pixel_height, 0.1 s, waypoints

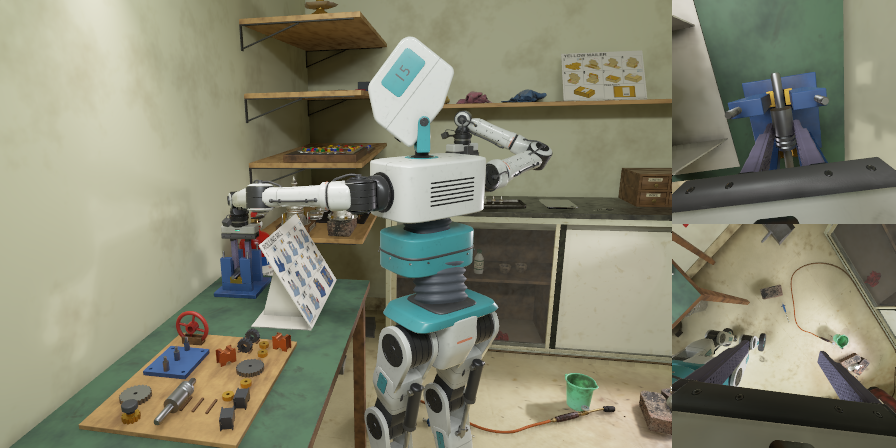R 484 320 1854, 0 100 0, 86 0 51, 128. L -360 579 1674, 0 100 -1, -98 0 18, 35. Base. Camera 659, -1 24 97, 100 2 0

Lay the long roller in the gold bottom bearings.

R460185339 L242269072500500500490 B500500500
